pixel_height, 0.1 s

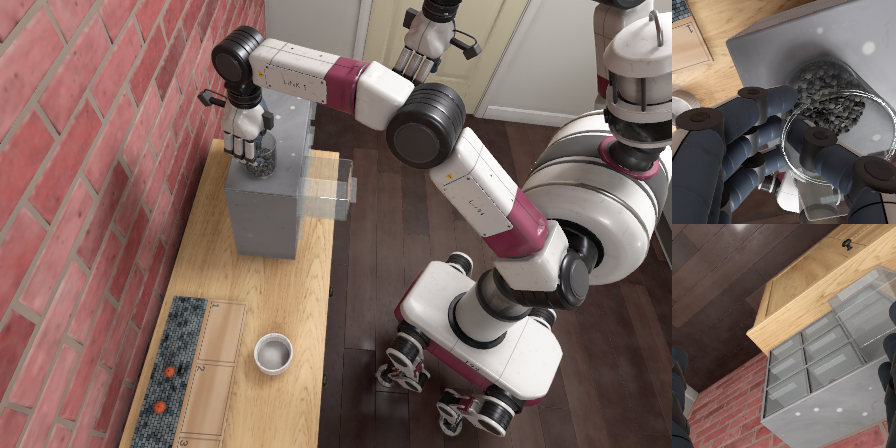R 215 539 702, 0 100 0, -59 0 -81, 126, tips 0 -75 145, 23 74 147, 0 74 147, -23 74 147. L -114 666 594, -1 100 -1, 41 1 91, 0, tips 0 9 144, 23 -1 145, 0 -7 147, -23 -1 145. Camera 1040, 8 84 54, 100 -9 0

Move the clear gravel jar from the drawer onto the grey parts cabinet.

R416082501 L250153377500500501502t500502500i500497500m500497500r500497500
